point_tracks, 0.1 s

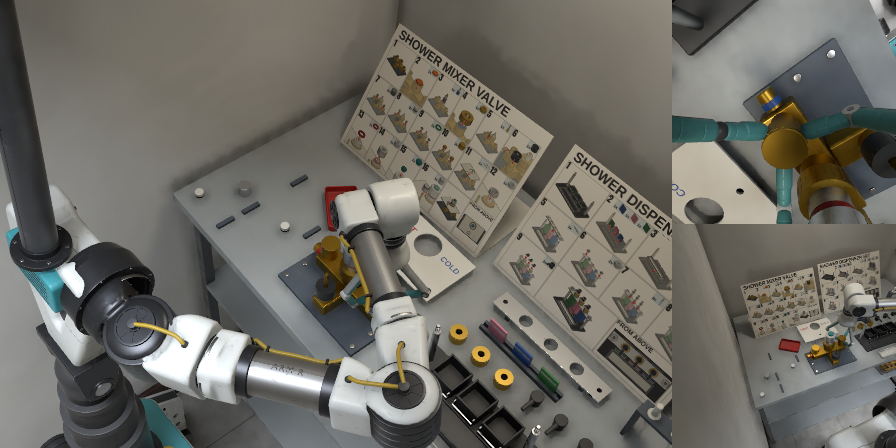R 79 145 1624, -5 61 79, -89 -38 24, 32, tips 0 -22 166, 20 12 167, -20 12 167. Camera 1417, 4 -61 -79
0: (382.9, 263.4, 1.530)
1: (389.5, 305.3, 1.618)
2: (364.4, 294.2, 1.631)
3: (0.000, -0.022, 0.166)
4: (0.020, 0.012, 0.167)
5: (-0.020, 0.012, 0.167)

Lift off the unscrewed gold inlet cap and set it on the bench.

0: (383.2, 253.6, 1.509)
1: (386.6, 295.3, 1.599)
2: (368.6, 287.0, 1.608)
3: (0.000, -0.014, 0.163)
4: (0.010, 0.006, 0.162)
5: (-0.010, 0.006, 0.162)
